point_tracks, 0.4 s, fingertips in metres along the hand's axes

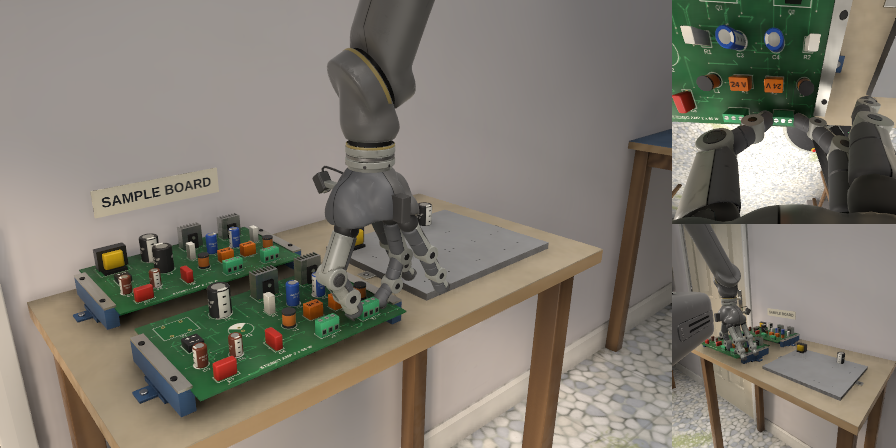R 43 95 771, 1 94 34, 79 -22 58, 24, tips 0 -26 175, 30 102 174, 0 21 177, -30 105 172. Base. Camera 404, -2 -94 -34
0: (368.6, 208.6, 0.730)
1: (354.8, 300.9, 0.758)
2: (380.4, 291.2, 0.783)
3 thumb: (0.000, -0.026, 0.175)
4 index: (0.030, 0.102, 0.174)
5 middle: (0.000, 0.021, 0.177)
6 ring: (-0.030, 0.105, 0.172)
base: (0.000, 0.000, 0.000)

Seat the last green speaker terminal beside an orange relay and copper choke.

0: (368.5, 209.8, 0.731)
1: (354.2, 302.2, 0.758)
2: (380.6, 292.1, 0.785)
3 thumb: (0.000, -0.028, 0.175)
4 index: (0.030, 0.103, 0.174)
5 middle: (0.000, 0.023, 0.177)
